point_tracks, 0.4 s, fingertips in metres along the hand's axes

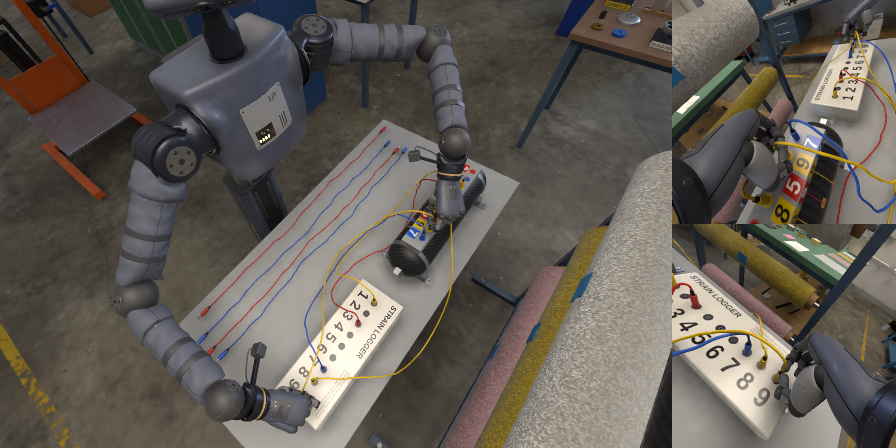R -77 408 799, 17 30 94, 93 27 -26, 0, tips 17 36 105, 19 54 107, 6 43 65, -10 41 57, -21 41 52. L 253 1 907, -18 56 81, -15 -82 54, 0, tips 17 -39 104, 20 -49 105, 7 -44 64, -10 -41 57, -22 -41 51. Base. Camera 978, -8 -52 -85
0: (287.3, 405.2, 0.686)
1: (299.1, 392.8, 0.801)
2: (306.7, 396.2, 0.796)
3 thumb: (0.017, 0.036, 0.105)
4 index: (0.019, 0.054, 0.107)
5 middle: (0.006, 0.043, 0.065)
6 ring: (-0.010, 0.041, 0.057)
7 little: (-0.021, 0.041, 0.052)
10: (448.3, 195.4, 0.810)
11: (427.3, 220.4, 0.912)
12: (429.5, 226.5, 0.901)
13 thumb: (0.017, -0.039, 0.104)
14 index: (0.020, -0.049, 0.105)
15 middle: (0.007, -0.044, 0.064)
16 ring: (-0.010, -0.041, 0.057)
17 little: (-0.022, -0.041, 0.051)
base: (0.000, 0.000, 0.000)

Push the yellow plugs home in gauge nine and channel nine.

0: (289.9, 405.7, 0.699)
1: (300.3, 392.9, 0.814)
2: (307.8, 396.2, 0.810)
3 thumb: (0.020, 0.053, 0.097)
4 index: (0.022, 0.038, 0.097)
5 middle: (0.006, 0.045, 0.063)
6 ring: (-0.010, 0.043, 0.056)
7 little: (-0.021, 0.042, 0.050)
10: (449.0, 199.9, 0.821)
11: (427.8, 223.4, 0.924)
12: (430.0, 229.6, 0.914)
13 thumb: (0.019, -0.053, 0.096)
14 index: (0.022, -0.036, 0.097)
15 middle: (0.007, -0.044, 0.063)
16 ring: (-0.011, -0.043, 0.055)
17 little: (-0.021, -0.042, 0.051)
